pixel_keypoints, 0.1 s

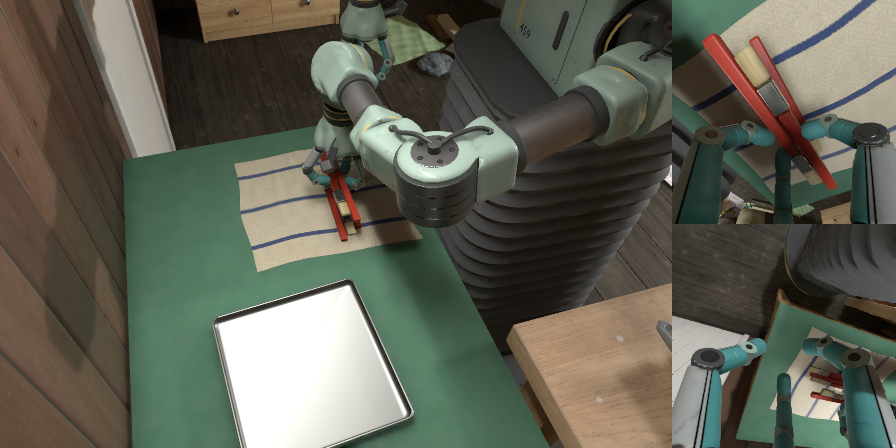R 53 -307 1088, 0 69 72, 9 72 -69, 48, tips 0 -32 146, 28 16 147, -28 16 147. L 10 -81 993, 0 65 76, -97 19 -16, 28, tips 0 29 133, 14 -11 132, -16 -11 131. Base. Camera 753, 0 -65 -76

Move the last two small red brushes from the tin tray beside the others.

R527190500523261502527289498t500500500i500500500m500500500 L506370528497445527513440525t500492496i500507498m500506499 B500500500
